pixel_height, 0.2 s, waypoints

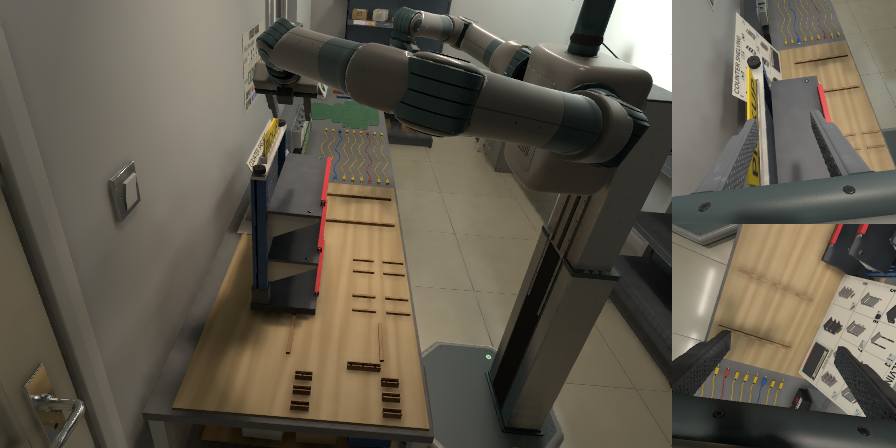R 177 429 1453, -20 98 -4, -96 -21 -20, 128. L -80 340 1032, 3 71 70, 100 0 -4, 65. Base. Camera 861, 4 53 85, 100 -7 0

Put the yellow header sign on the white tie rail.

R379103432500501499500 L319111531501500500508 B500500500
